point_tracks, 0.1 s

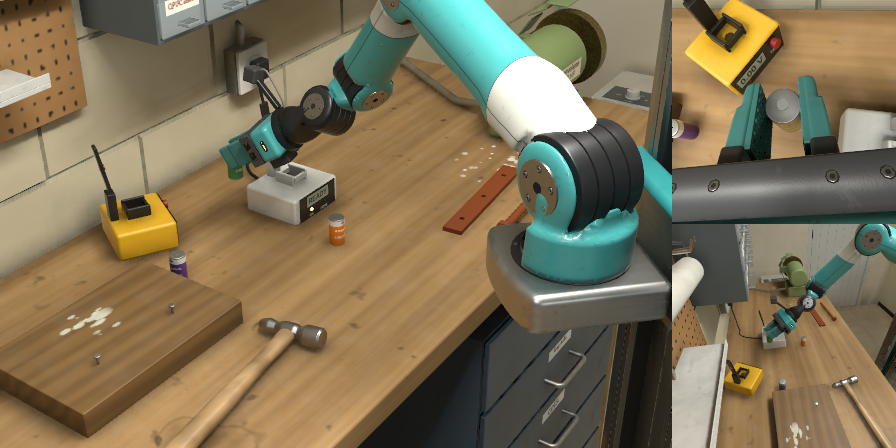R -162 -116 1626, -79 30 53, 36 -47 80, 24. Camera 853, -2 -87 -50
0: (292.1, 125.4, 1.563)
1: (228.9, 156.9, 1.609)
2: (241.0, 145.5, 1.644)

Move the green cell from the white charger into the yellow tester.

0: (265.8, 128.4, 1.558)
1: (203.9, 160.7, 1.602)
2: (208.1, 155.2, 1.618)
